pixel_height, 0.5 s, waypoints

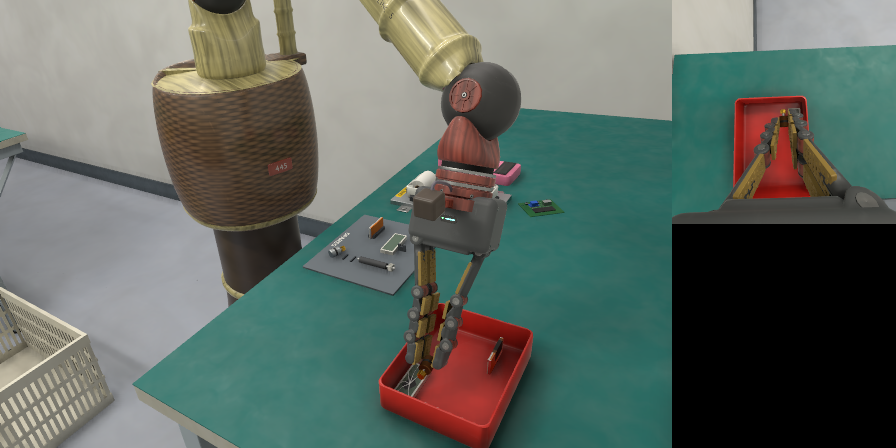R 71 414 447, -25 90 -35, -83 -1 56, 13. Base. Camera 482, -4 48 88, 100 9 0

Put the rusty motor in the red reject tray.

R430369032500500500496 B500500500
